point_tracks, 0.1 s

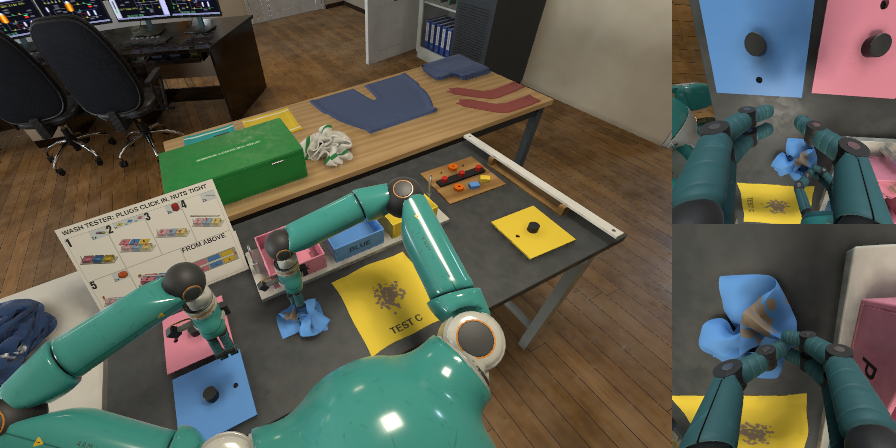R -106 214 944, 9 71 70, -43 -61 67, 0, tips 0 -4 142, 12 5 144, -12 6 145. L -250 268 778, 9 70 71, -43 -61 66, 22, tips 0 20 145, 12 -19 146, -12 -19 147. Base. Camera 850, -9 -70 -71
0: (288.7, 274.0, 0.859)
1: (298.0, 302.7, 0.937)
2: (295.5, 297.2, 0.950)
3: (0.000, -0.004, 0.142)
4: (0.012, 0.005, 0.144)
5: (-0.012, 0.006, 0.145)
10: (206.7, 313.5, 0.693)
11: (223.6, 332.6, 0.792)
12: (227.6, 348.2, 0.764)
13: (0.000, 0.020, 0.145)
14: (0.012, -0.019, 0.146)
15: (-0.012, -0.019, 0.147)
base: (0.000, 0.000, 0.000)

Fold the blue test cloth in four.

0: (287.3, 272.2, 0.875)
1: (296.5, 300.2, 0.953)
2: (294.0, 294.8, 0.967)
3: (0.000, 0.023, 0.123)
4: (0.012, -0.018, 0.130)
5: (-0.012, -0.017, 0.131)
10: (206.8, 313.6, 0.693)
11: (223.7, 332.7, 0.792)
12: (227.7, 348.3, 0.764)
14: (0.012, -0.020, 0.146)
